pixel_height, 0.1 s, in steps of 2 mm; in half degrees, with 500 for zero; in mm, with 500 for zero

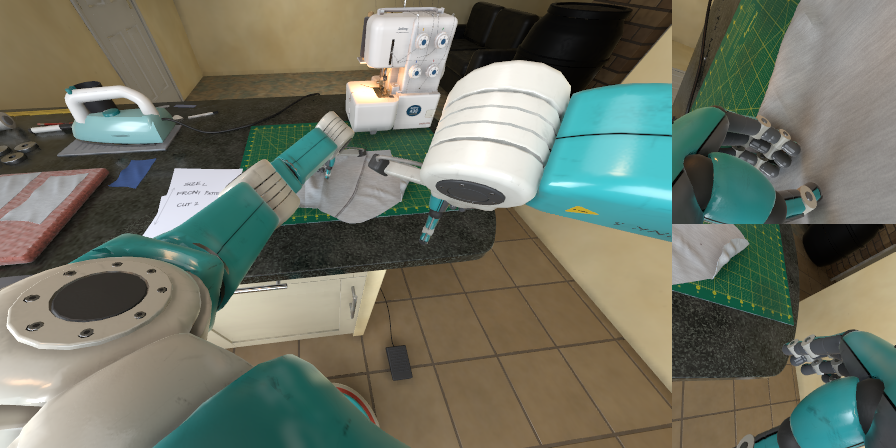R 128 212 186, 0 100 0, 62 0 78, 63, tips 10 -8 81, 14 69 82, 3 70 83, -8 70 80, -19 69 68. L -26 361 475, -8 100 -4, 25 -2 -97, 19, tips 9 -16 82, 13 -45 82, 3 -45 83, -8 -45 80, -18 -46 72. Camera 1274, 0 77 64, 100 0 0

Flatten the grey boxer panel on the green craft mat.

R437218531500500500500 L329175456500500500501t500500500i500499500r500500500l500500500
